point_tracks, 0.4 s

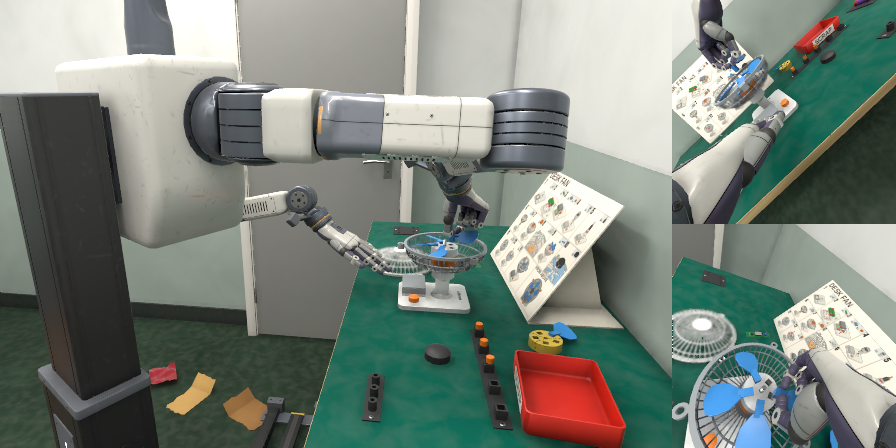R 269 29 1019, -7 93 36, 73 -20 66, 2, tips 18 33 107, 20 55 109, 7 45 63, -10 42 56, -22 42 51. L 26 130 1136, 9 96 26, -94 0 34, 29, tips 56 -104 74, 26 -141 100, 4 -153 102, -18 -145 97, -40 -122 85. Base. Camera 1356, -1 -96 -29
0: (463.4, 184.8, 0.975)
1: (451.8, 237.2, 1.011)
2: (457.1, 235.0, 1.026)
3: (0.018, 0.033, 0.107)
4: (0.020, 0.055, 0.109)
5: (0.007, 0.045, 0.063)
6: (-0.010, 0.042, 0.056)
7: (-0.022, 0.042, 0.051)
10: (341.1, 228.8, 1.106)
11: (336.1, 274.2, 1.145)
12: (354.5, 275.0, 1.128)
13: (0.056, -0.104, 0.074)
14: (0.026, -0.141, 0.100)
15: (0.004, -0.153, 0.102)
16: (-0.018, -0.145, 0.097)
17: (-0.040, -0.122, 0.085)
base: (0.000, 0.000, 0.000)

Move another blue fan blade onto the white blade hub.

0: (467.1, 188.4, 0.975)
1: (452.2, 239.5, 1.015)
2: (457.5, 237.9, 1.027)
3: (0.019, 0.040, 0.103)
4: (0.020, 0.047, 0.104)
6: (-0.011, 0.043, 0.055)
7: (-0.021, 0.041, 0.052)
13: (0.056, -0.104, 0.075)
14: (0.026, -0.144, 0.096)
15: (0.004, -0.154, 0.102)
17: (-0.040, -0.123, 0.085)
